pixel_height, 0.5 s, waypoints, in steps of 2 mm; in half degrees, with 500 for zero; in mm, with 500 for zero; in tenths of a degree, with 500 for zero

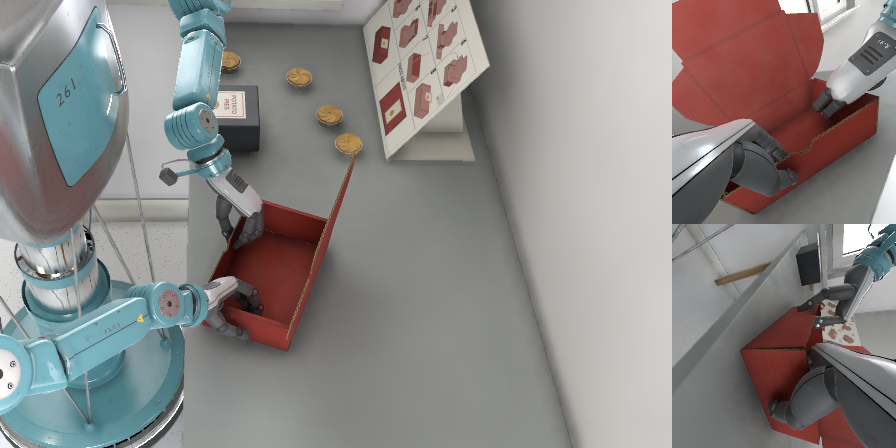R -26 1144 651, 59 79 -18, 29 0 96, 20, tips 16 32 123, 21 69 125, 4 65 125. L -58 1128 814, -7 96 -25, -96 1 29, 0, tips 15 -40 124, 21 -52 125, 5 -53 123. Base. Camera 1956, 9 79 61, 99 -11 0

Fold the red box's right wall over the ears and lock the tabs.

R245325407512500496485t501519493i499489498m501490496 L235240411501500501501t502475489i498516492m500506497 B500499500
